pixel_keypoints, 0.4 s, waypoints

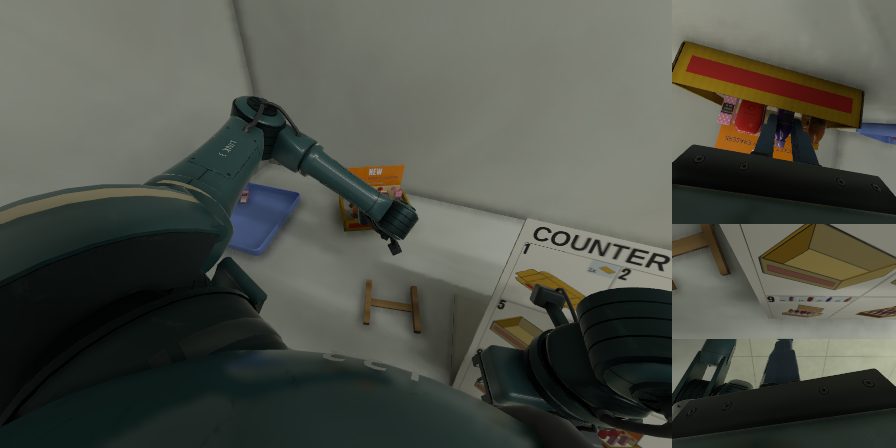R 211 233 292, 0 73 69, 99 11 -12, 0. L 101 -46 628, -7 -19 98, -99 9 -5, 20. Base. Head 42 44. Camera 461, 0 -72 -69

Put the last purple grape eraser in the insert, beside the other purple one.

R722730500649761501669768499 L551486504530477500540474502 B500500500 E499500
